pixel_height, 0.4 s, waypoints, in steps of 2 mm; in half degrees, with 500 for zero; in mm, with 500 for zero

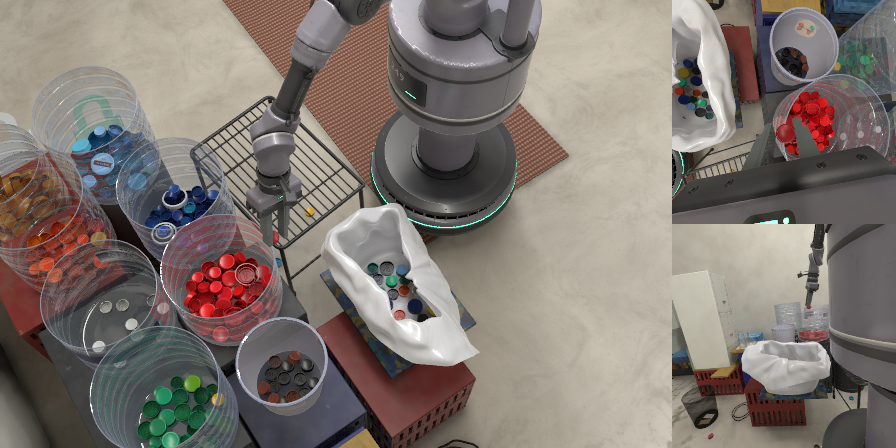R -205 1504 761, -8 95 -32, -75 -27 -61, 29. Camera 2199, -4 89 46, 100 5 0

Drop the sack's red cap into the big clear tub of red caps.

R228249344498504526498
